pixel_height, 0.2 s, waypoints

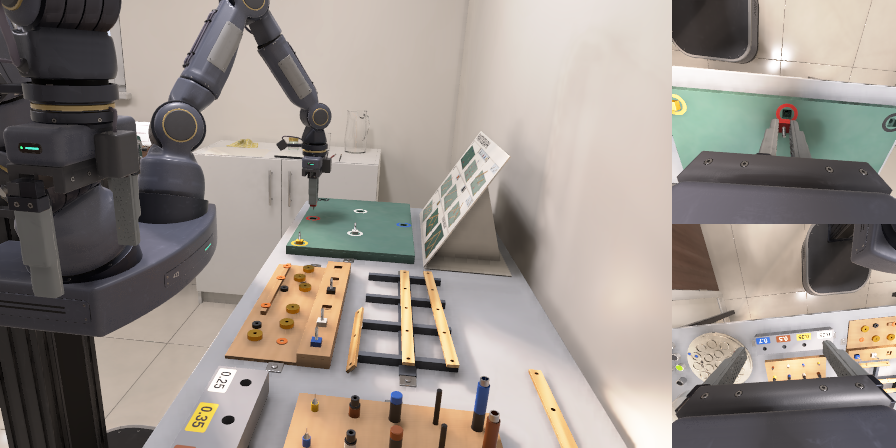R -216 174 414, 0 100 0, 13 0 99, 110. L -48 351 1275, 0 100 0, 12 0 99, 15. Base. Camera 430, 1 31 95, 100 -4 0

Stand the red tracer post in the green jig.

R093254255 L312206053501500500485 B500500500
